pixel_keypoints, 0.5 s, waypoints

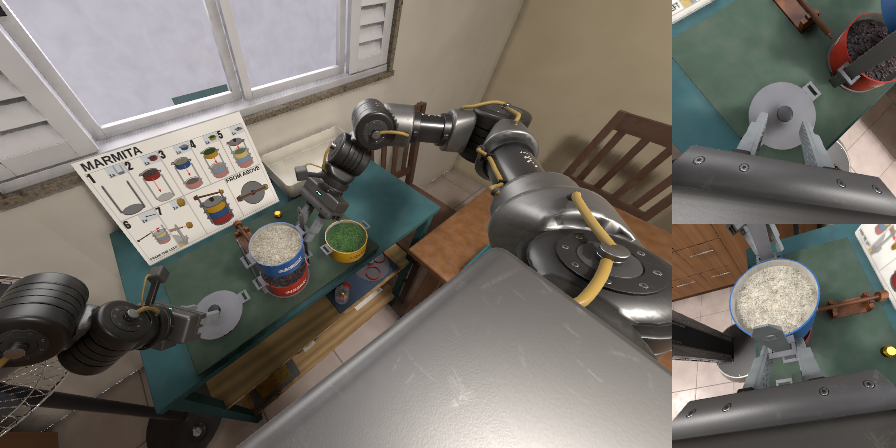R -77 19 603, -51 80 32, -62 -60 50, 32. L -295 197 552, 12 19 97, 97 17 -15, 45. Base. Camera 621, 0 -65 -76

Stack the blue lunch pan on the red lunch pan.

R492474571477542563463518571 L322647498 B500500501
